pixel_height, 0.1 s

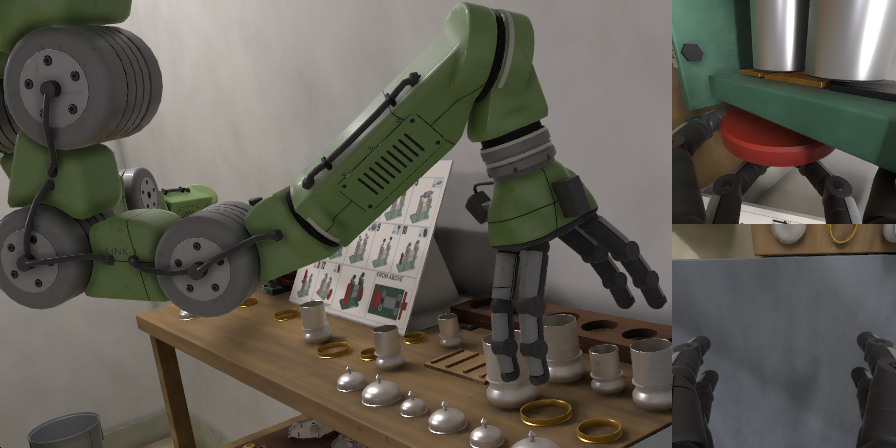R 174 248 724, 20 98 -5, 85 -15 51, 126, tips 18 -74 147, 18 74 147, -18 74 147, -18 -74 147. L -154 363 1811, 66 65 38, 56 -76 33, 90, tips 17 50 146, 18 -56 146, -18 -5 145, -18 4 145. Base. Camera 430, -3 16 99, 98 17 0

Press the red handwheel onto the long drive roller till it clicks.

R580326183500500500500i500500500m500500500r500500500 L293260068501499500485t501457491i500562484m500541465r500458464 B500500501
